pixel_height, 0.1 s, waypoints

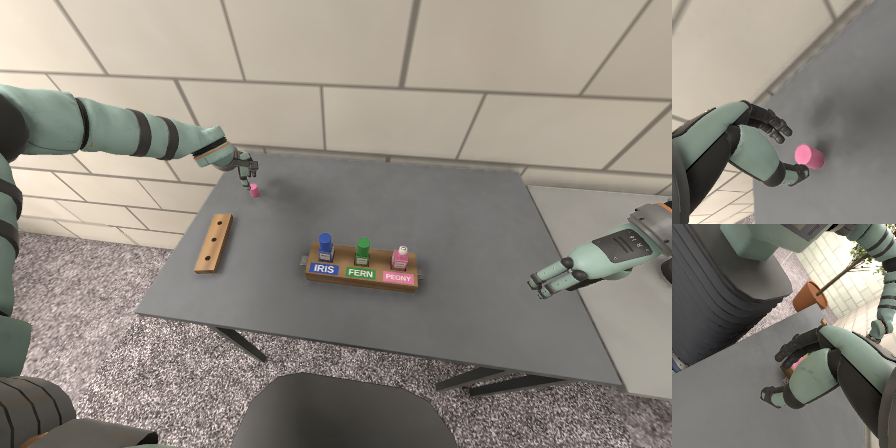R 323 351 153, -1 100 0, -99 -1 -11, 34, tips 12 16 105, 20 62 105, 5 63 105. L -251 463 528, 0 100 0, 3 0 -100, 39, tips 13 -13 104, 20 -65 105, 5 -65 105. Base. Head 8 45. Camera 523, -1 78 62, 100 2 0

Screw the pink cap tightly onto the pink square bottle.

R556286172500500500499t500500500m500500500 L251184042500500500495t500496500i500501500m501500500 B500500500 E500499
